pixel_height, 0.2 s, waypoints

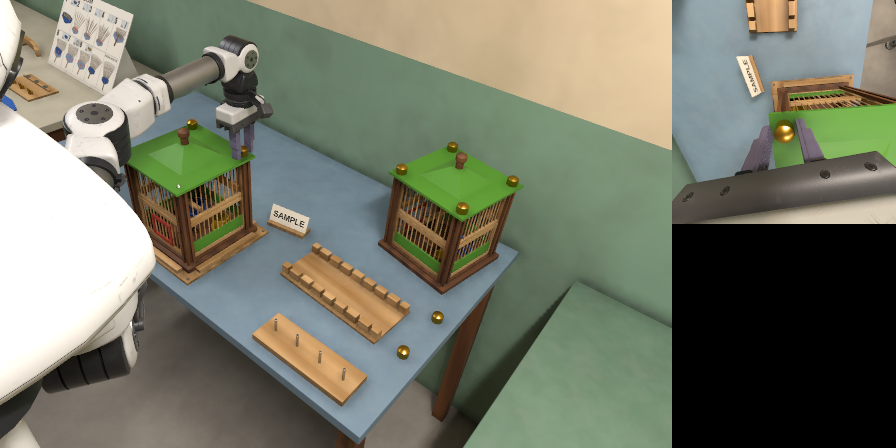R -170 641 1049, 0 100 0, -52 0 -85, 33. Base. Camera 889, 4 63 78, 100 -7 0

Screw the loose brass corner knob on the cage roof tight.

R242149249500394500500 B500500500
